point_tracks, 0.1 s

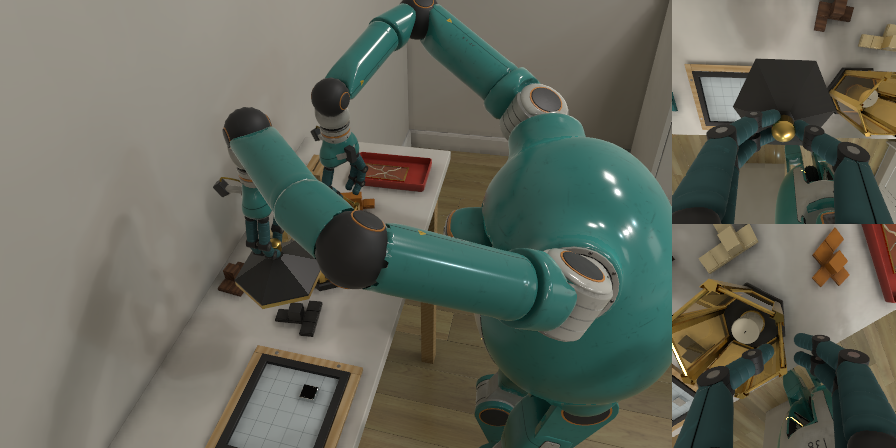R 20 -71 1323, 13 72 68, 74 -53 41, 21, tips 0 -20 145, 12 19 146, -12 18 147. L -111 35 1084, 9 75 66, 33 -65 69, 14, tips 0 18 144, 12 -12 146, -12 -15 146. Base. Camera 984, -10 -75 -65
0: (337.2, 145.0, 1.240)
1: (337.4, 194.9, 1.314)
2: (351.5, 185.0, 1.331)
3: (0.000, -0.020, 0.145)
4: (0.012, 0.019, 0.146)
5: (-0.012, 0.018, 0.147)
10: (260.0, 189.5, 1.005)
11: (275.7, 236.5, 1.096)
12: (267.9, 249.5, 1.072)
13: (0.000, 0.018, 0.144)
14: (0.012, -0.012, 0.146)
15: (-0.012, -0.015, 0.146)
base: (0.000, 0.000, 0.000)

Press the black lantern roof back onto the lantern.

0: (340.5, 125.5, 1.238)
1: (340.4, 176.7, 1.312)
2: (354.7, 166.9, 1.329)
3: (0.000, -0.019, 0.145)
5: (-0.012, 0.019, 0.147)
10: (273.8, 170.3, 1.042)
11: (286.4, 219.9, 1.128)
12: (282.1, 227.0, 1.114)
13: (0.000, -0.009, 0.131)
14: (0.012, 0.011, 0.134)
15: (-0.012, 0.014, 0.130)
